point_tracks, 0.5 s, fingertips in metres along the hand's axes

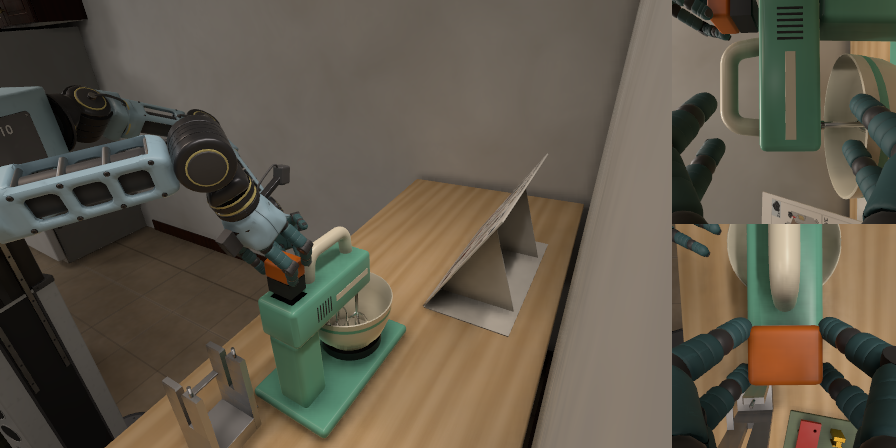R -80 59 596, 31 62 72, 81 22 -54, 42, tips 19 -28 130, 19 30 131, -19 30 131, -19 -28 131. L -78 54 812, 43 36 -83, 9 89 44, 88, tips 19 52 131, 19 -53 131, -19 -52 131, -19 53 131. Base. Camera 625, -8 -88 -47
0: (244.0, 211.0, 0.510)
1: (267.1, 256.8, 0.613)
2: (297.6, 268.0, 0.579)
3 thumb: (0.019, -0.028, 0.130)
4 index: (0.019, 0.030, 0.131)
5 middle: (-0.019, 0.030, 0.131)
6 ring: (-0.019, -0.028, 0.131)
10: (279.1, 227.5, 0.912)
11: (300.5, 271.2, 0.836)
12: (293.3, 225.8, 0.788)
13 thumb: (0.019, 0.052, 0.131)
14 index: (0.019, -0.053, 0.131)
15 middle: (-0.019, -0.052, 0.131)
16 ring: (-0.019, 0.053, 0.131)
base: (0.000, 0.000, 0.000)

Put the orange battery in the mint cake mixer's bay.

0: (245.4, 220.3, 0.516)
1: (271.7, 265.3, 0.615)
2: (294.8, 274.2, 0.589)
3 thumb: (0.019, 0.011, 0.111)
4 index: (0.018, -0.027, 0.088)
5 middle: (-0.020, -0.027, 0.088)
6 ring: (-0.020, 0.027, 0.090)
10: (278.9, 227.5, 0.911)
11: (300.3, 271.2, 0.835)
12: (293.1, 225.8, 0.788)
14 index: (0.019, -0.052, 0.131)
